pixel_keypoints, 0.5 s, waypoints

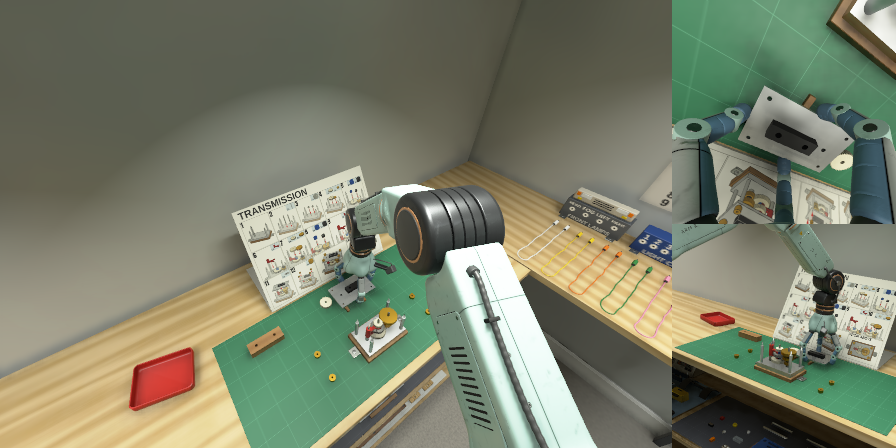R 63 183 862, -1 75 66, -82 37 -44, 83, tips 0 -49 147, 42 25 147, -43 25 147. Base. Camera 724, 0 -75 -66

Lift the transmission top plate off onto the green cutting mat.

R522550502531579499508600506t500501500i497499500m503499500 B500500500
